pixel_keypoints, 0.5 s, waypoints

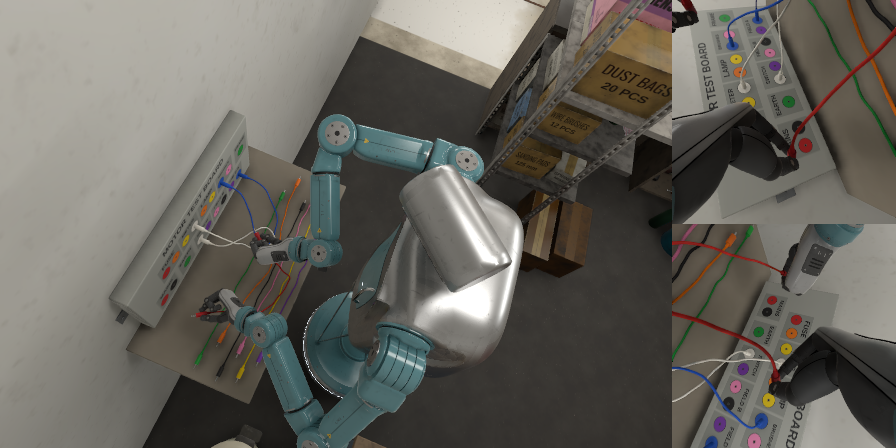R -206 41 1192, -48 -44 76, -85 43 -29, 1, tips 15 35 124, 16 57 126, 6 45 63. L -347 235 1169, -86 38 33, 25 89 -37, 0, tips 15 -36 124, 16 -58 126, 6 -45 63. Base. Camera 1346, 14 -40 -91

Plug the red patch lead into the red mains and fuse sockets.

R412591476388564469385569470t501512496i502488496m500500500 L388622513354632525357617528t501487496i502513495m500500500 B500500500
